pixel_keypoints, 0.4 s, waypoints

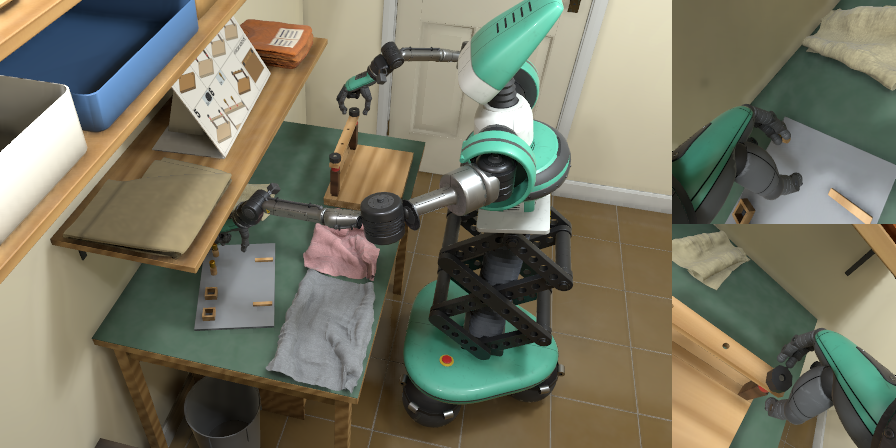R 60 -364 2045, -2 74 67, -98 -13 12, 50, tips 15 15 124, 24 79 126, 7 79 126, -10 40 66, -21 39 59. L -279 54 1748, -1 74 67, 87 34 -36, 47, tips 15 -16 125, 23 -77 125, 6 -78 125, -10 -40 66, -21 -39 60. Base. Camera 1286, 0 -74 -67

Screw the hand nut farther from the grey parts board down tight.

R519278501528325509507332492t500500500i500500500m500500500r500500499l500500499 L393478500409535499387520501t500500500m500500500r500500500l500500500 B500500500
